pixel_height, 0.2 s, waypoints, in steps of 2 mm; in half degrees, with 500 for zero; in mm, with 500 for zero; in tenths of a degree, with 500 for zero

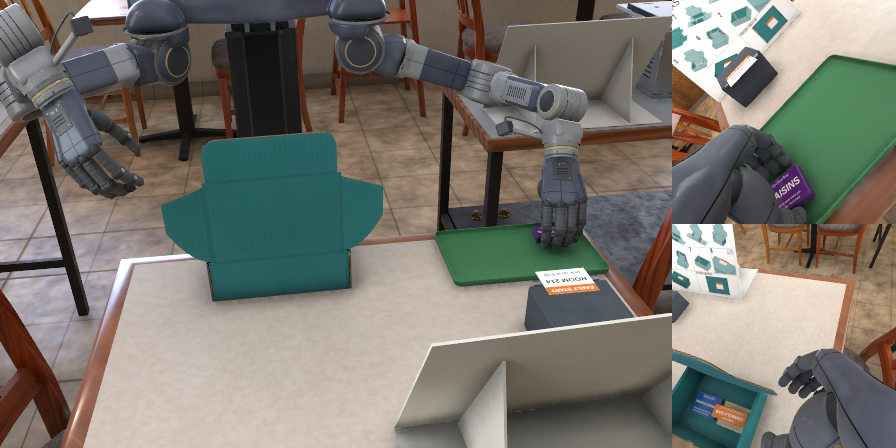R -318 418 926, 53 74 42, 15 41 -90, 54, tips 15 12 124, 21 81 125, 4 81 125, -12 82 122, -27 84 109. L 364 654 1081, -1 100 0, 14 0 99, 48, tips 15 -13 125, 21 -76 126, 4 -75 125, -13 -76 122, -28 -80 109. Base. Camera 1428, -2 50 87, 100 4 0

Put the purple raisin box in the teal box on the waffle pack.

R132163505500500500499t499501500i500500500m500500500r500500499l500500500 L546232386500500500491t500495500i500506500m500505500r500505500l500505500 B500500500
